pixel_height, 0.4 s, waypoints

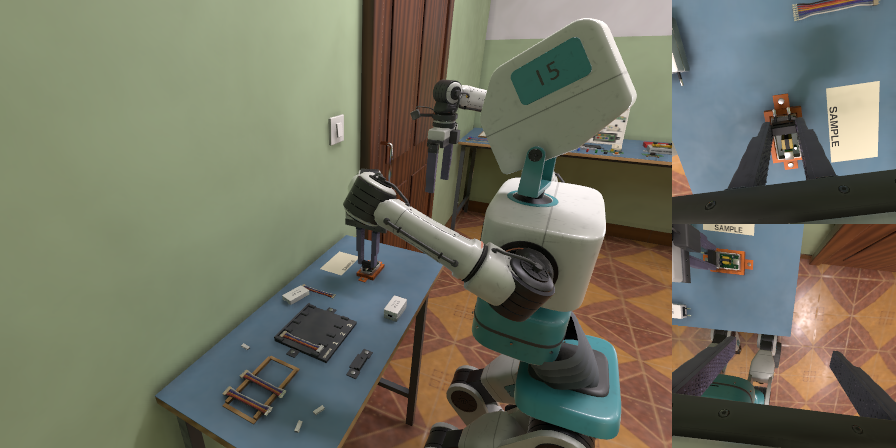R 305 364 1074, 0 100 0, 53 0 85, 128. L 88 582 976, 0 100 1, -87 0 49, 32. Base. Camera 635, -1 42 91, 100 1 0

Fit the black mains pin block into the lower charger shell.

L366262047500501500495 B500500500
